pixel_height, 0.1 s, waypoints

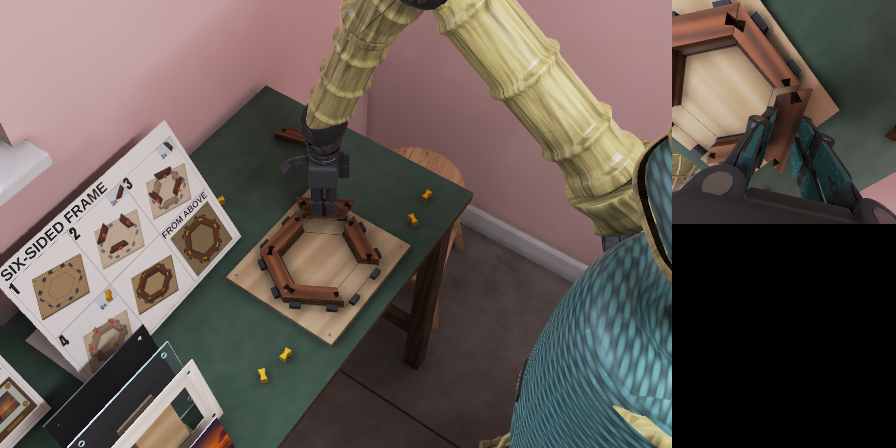R -23 1232 961, 0 100 1, 4 -1 100, 29. Base. Camera 1314, 0 81 59, 100 0 0

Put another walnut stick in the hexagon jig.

R323205073499506500486 B500500500
